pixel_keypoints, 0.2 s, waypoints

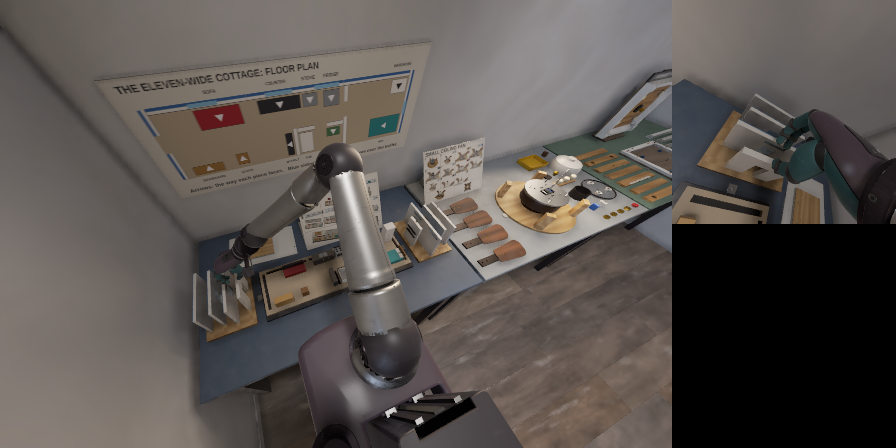R -363 191 788, -9 64 76, -97 14 -22, 22, tips 15 28 125, 23 66 125, 6 65 125, -10 40 66, -21 39 60. Base. Camera 943, 0 -62 -78

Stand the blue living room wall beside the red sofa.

R372573494388596494378600493t500500500i500500500m500500500l500500500 B500500500
